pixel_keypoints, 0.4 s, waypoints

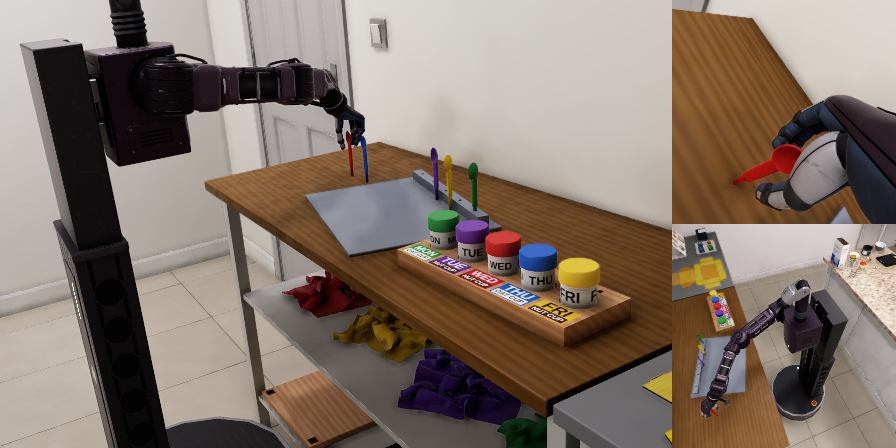R 36 -219 1943, 10 94 34, 66 -31 68, 32, tips 13 14 105, 20 59 105, 5 59 105, -8 34 56, -18 33 50. Base. Camera 549, -9 -94 -34

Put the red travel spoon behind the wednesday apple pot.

R508316501508384504517379499t500508500i500494500m500492500r500500500l500500500 B500500500
